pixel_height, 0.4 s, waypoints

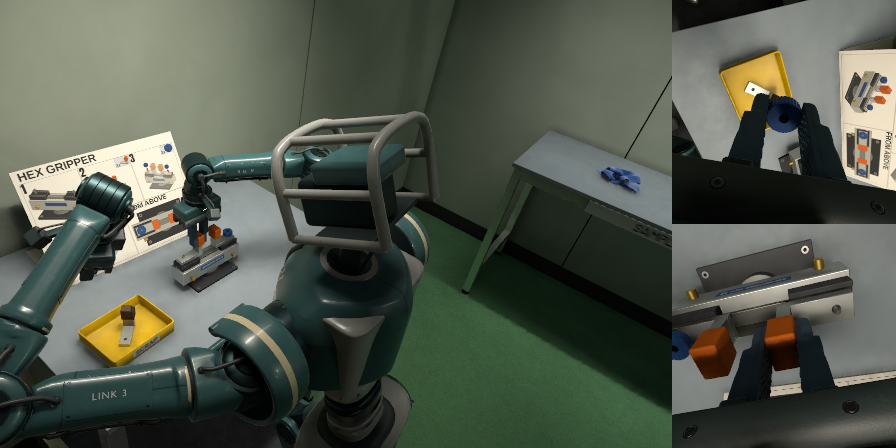R -231 788 957, 0 100 1, -61 0 -79, 19. L -350 615 633, -36 91 23, -40 -37 84, 25. Base. Camera 916, 9 58 81, 99 -16 0

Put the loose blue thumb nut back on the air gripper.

R197240124500500500491 L085265302500500500491 B500500500
